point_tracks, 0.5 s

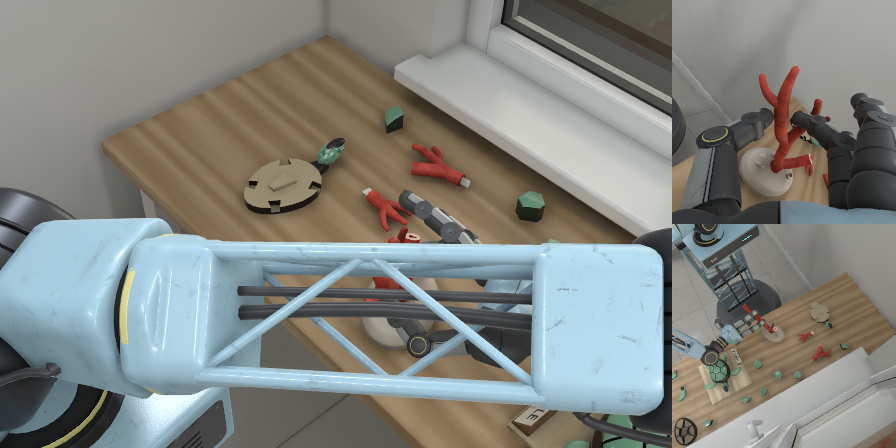R 75 71 1039, -88 -25 40, 29 -96 4, 25, tips 0 -26 175, 30 95 176, 0 22 178, -30 96 176. Base. Camera 945, 1 -71 -71
0: (496.1, 312.9, 0.990)
1: (393.2, 301.6, 1.038)
2: (404.0, 265.1, 1.040)
3: (0.000, -0.026, 0.175)
4: (0.030, 0.095, 0.176)
5: (0.000, 0.022, 0.178)
6: (-0.030, 0.096, 0.176)
base: (0.000, 0.000, 0.000)

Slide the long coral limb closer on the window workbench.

0: (524.3, 302.7, 0.991)
1: (423.1, 295.2, 1.049)
2: (433.3, 257.2, 1.050)
3: (0.000, -0.026, 0.176)
4: (0.030, 0.124, 0.158)
5: (0.000, 0.023, 0.178)
6: (-0.030, 0.123, 0.158)
